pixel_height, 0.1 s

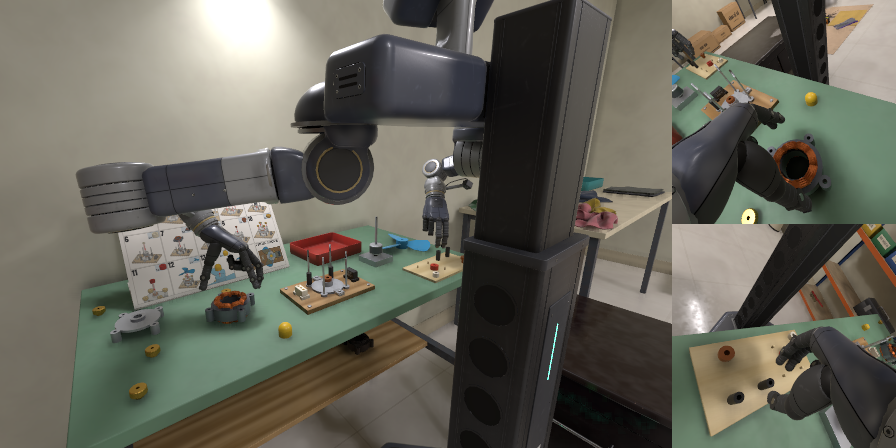R 320 316 952, 0 100 0, -20 0 -98, 35, tips 15 21 124, 24 72 125, 6 72 125, -10 40 66, -21 39 60. L -243 309 653, 2 95 -31, -100 0 -5, 96, tips 15 12 123, 24 -106 124, 6 -106 126, -10 -40 66, -21 -39 59. Base. Camera 388, 0 26 97, 100 2 0

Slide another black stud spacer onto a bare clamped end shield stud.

R438243063500500500494t500505500i500496500m501496500r500500499l499500499 L229283079t500500501i500500500m500500500l500499499 B500500500
